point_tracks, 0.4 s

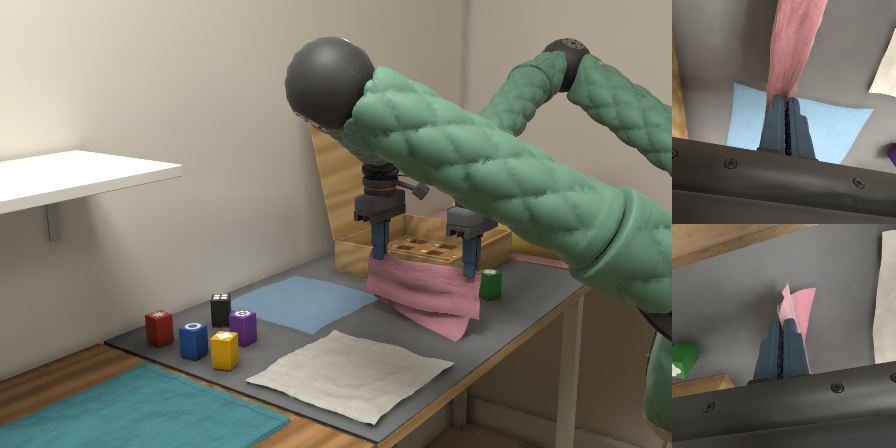R 247 84 1411, 1 97 25, -62 20 -76, 2. L 87 57 1528, 1 97 25, -62 21 -76, 2. Base. Camera 564, -1 -97 -25
0: (472.1, 205.0, 1.381)
1: (473.0, 267.5, 1.420)
2: (467.0, 270.5, 1.403)
10: (379.3, 192.3, 1.498)
11: (376.0, 253.0, 1.520)
12: (382.5, 250.3, 1.536)
base: (0.000, 0.000, 0.000)

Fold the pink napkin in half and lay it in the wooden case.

0: (466.3, 195.5, 1.391)
1: (467.7, 257.6, 1.430)
2: (461.0, 260.8, 1.411)
10: (374.6, 183.5, 1.506)
11: (371.8, 243.8, 1.529)
12: (377.5, 241.5, 1.544)
base: (0.000, 0.000, -0.001)
